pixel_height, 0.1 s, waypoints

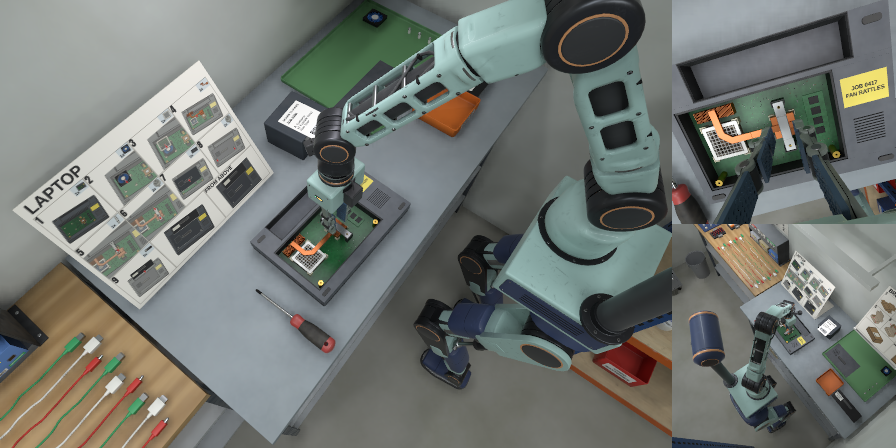R 3 822 423, 1 100 0, 65 0 76, 28. Base. Camera 884, 0 89 45, 100 0 0

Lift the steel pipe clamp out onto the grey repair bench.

R335219053500500500500 B500499500
